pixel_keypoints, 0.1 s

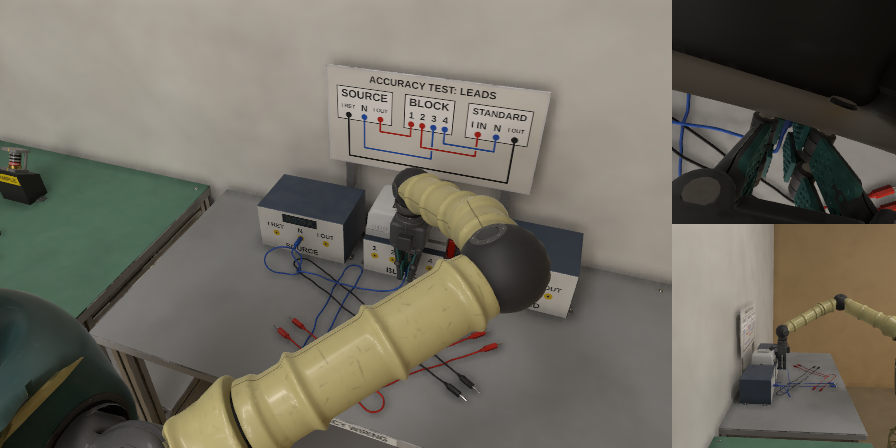R 168 106 1333, 2 79 61, 93 21 -31, 11. Base. Camera 975, -4 -79 -61

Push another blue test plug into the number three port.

R573506500560562503581570497 B500500500
